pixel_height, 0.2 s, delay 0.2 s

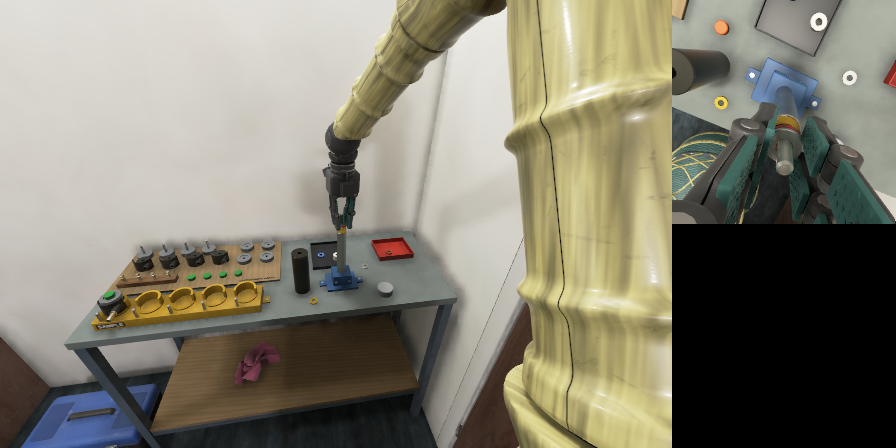R 17 380 665, 0 100 1, 96 0 28, 21. Head -25 31. Camera 618, 0 51 86, 100 0 0

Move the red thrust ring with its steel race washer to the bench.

R341212260500500500492
